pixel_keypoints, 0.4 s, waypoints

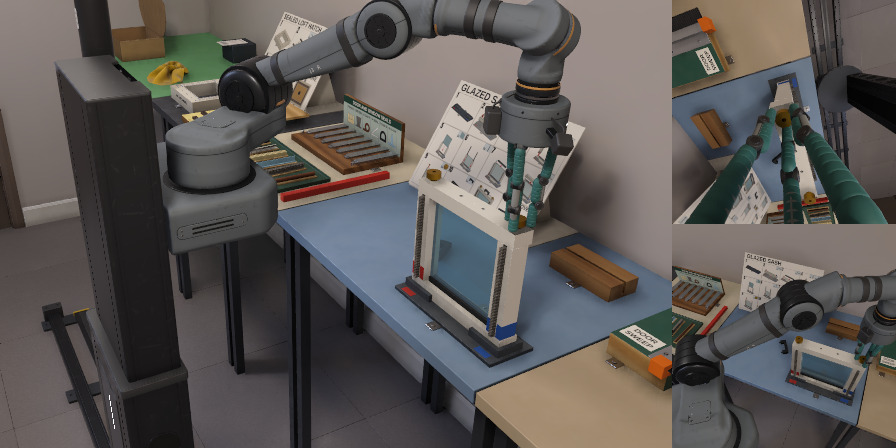R 293 -10 1142, -1 89 46, -55 38 -74, 26. Base. Camera 769, 1 -89 -45

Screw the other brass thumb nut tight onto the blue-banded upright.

R690385499675478508685502490
